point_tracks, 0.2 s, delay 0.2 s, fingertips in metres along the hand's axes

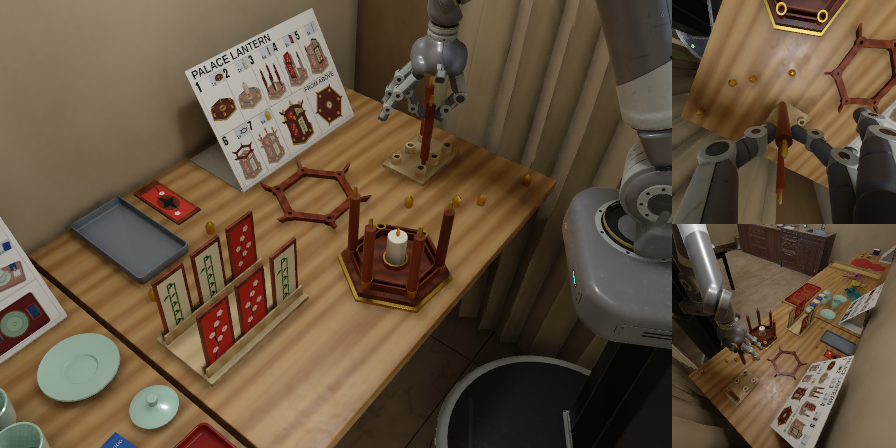R 203 -245 1341, -3 71 70, -99 -13 9, 16, tips 0 -21 175, 30 98 175, 0 18 178, -30 97 175. Base. Camera 969, 2 -72 -69
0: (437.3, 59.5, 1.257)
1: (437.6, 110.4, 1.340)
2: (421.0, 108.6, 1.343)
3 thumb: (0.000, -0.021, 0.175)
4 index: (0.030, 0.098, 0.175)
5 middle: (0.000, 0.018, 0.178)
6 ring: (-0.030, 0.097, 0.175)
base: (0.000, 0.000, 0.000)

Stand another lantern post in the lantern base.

0: (414.1, 83.8, 1.191)
1: (412.3, 135.6, 1.273)
2: (402.1, 134.5, 1.275)
3 thumb: (0.000, -0.014, 0.173)
4 index: (0.030, 0.096, 0.176)
5 middle: (0.000, 0.006, 0.174)
6 ring: (-0.030, 0.095, 0.176)
